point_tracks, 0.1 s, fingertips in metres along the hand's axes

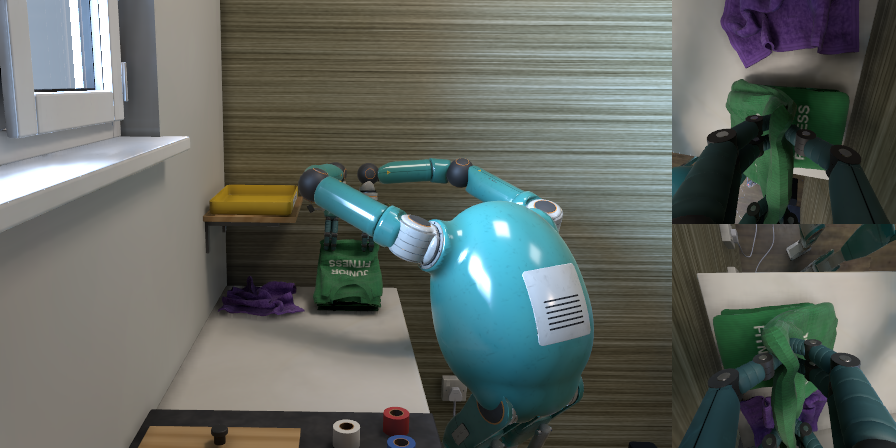R 102 73 2124, -1 100 4, 1 4 -100, 1, tips 0 -7 143, 12 11 146, -12 11 146. L -19 70 2128, -7 100 5, -1 -5 100, 2, tips 0 8 143, 12 -12 146, -12 -11 146. Base. Camera 702, 1 -98 -21
0: (367.0, 208.6, 2.119)
1: (366.3, 245.4, 2.134)
2: (366.6, 245.9, 2.114)
3 thumb: (0.000, -0.007, 0.143)
4 index: (0.012, 0.011, 0.146)
5 middle: (-0.012, 0.011, 0.146)
10: (331.7, 207.6, 2.122)
11: (329.0, 244.3, 2.139)
12: (329.0, 244.9, 2.117)
13 thumb: (0.000, 0.008, 0.143)
14 index: (0.012, -0.012, 0.146)
15 middle: (-0.012, -0.011, 0.146)
base: (0.000, 0.000, 0.000)

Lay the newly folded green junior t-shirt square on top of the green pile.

0: (367.0, 209.1, 2.121)
1: (366.3, 246.0, 2.135)
2: (366.6, 246.4, 2.115)
3 thumb: (0.000, 0.009, 0.135)
4 index: (0.012, -0.004, 0.139)
5 middle: (-0.012, -0.002, 0.139)
10: (331.4, 207.8, 2.124)
11: (328.7, 244.5, 2.140)
12: (328.7, 245.0, 2.120)
13 thumb: (0.000, -0.008, 0.135)
14 index: (0.012, 0.004, 0.140)
15 middle: (-0.012, 0.003, 0.139)
